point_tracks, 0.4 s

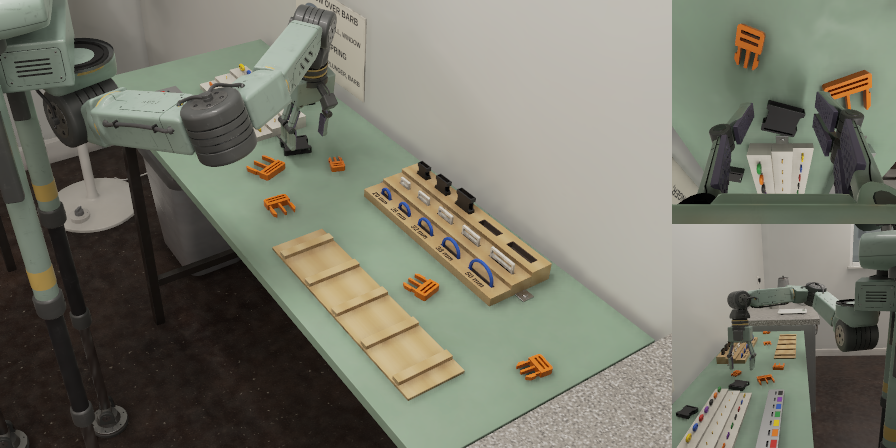R -61 -185 1637, -9 70 71, -85 32 -42, 67. Base. Camera 901, 0 -80 -60
0: (308.7, 82.8, 1.552)
1: (323.4, 126.0, 1.655)
2: (286.1, 137.6, 1.618)
base: (0.000, 0.000, 0.000)

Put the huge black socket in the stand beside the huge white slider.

0: (298.9, 84.2, 1.567)
1: (318.3, 128.9, 1.664)
2: (277.0, 134.9, 1.644)
